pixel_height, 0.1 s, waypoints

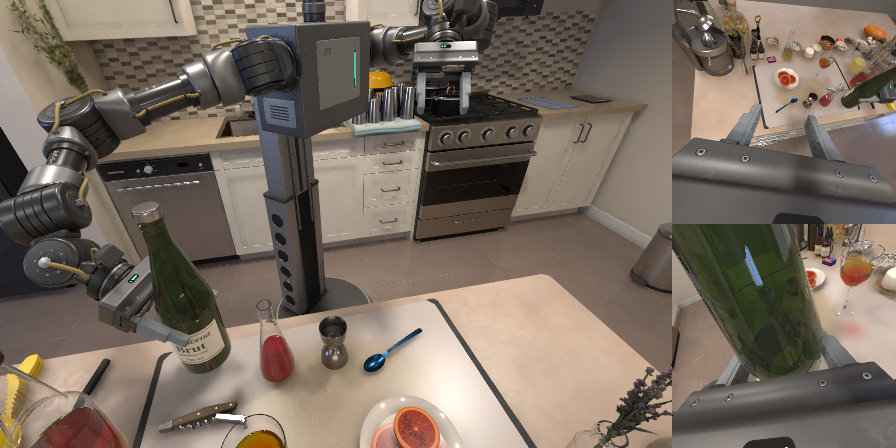R -239 388 337, 87 47 -12, -14 0 -99, 81. L 185 128 572, -13 65 -75, -98 0 18, 62. Camera 535, -2 55 84, 100 3 0

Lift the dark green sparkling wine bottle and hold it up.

R196312150500500499490 L442104408499501500500
